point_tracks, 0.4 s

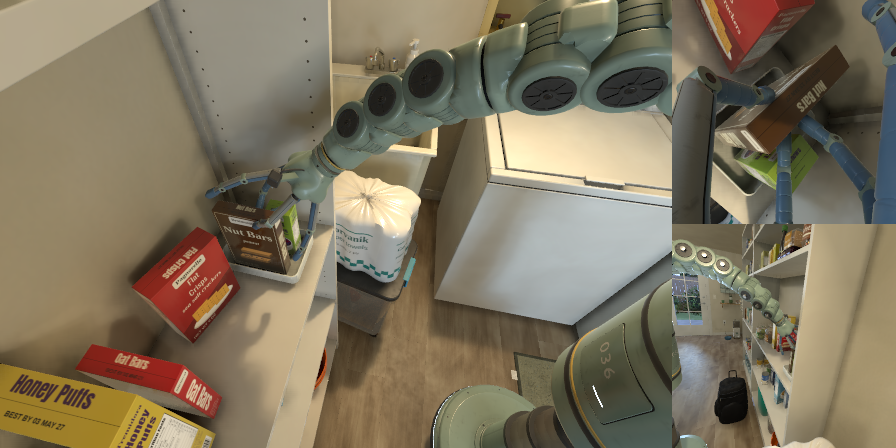R -150 -16 657, -67 44 60, 19 -68 71, 29, tips 0 -24 192, 102 -33 189, 11 15 191, -11 16 191, -102 -33 190. Camera 676, -1 -64 -77
0: (296.3, 185.2, 0.586)
1: (256.2, 223.5, 0.640)
2: (264.7, 207.5, 0.675)
3: (0.000, -0.024, 0.192)
4: (0.102, -0.033, 0.189)
5: (0.011, 0.015, 0.191)
6: (-0.011, 0.016, 0.191)
7: (-0.102, -0.033, 0.190)

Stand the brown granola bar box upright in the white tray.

0: (296.4, 182.8, 0.582)
1: (254.8, 223.8, 0.632)
2: (265.7, 203.5, 0.676)
3: (0.000, -0.031, 0.192)
4: (0.112, -0.036, 0.184)
5: (0.017, 0.023, 0.191)
6: (-0.016, 0.023, 0.191)
7: (-0.112, -0.036, 0.185)
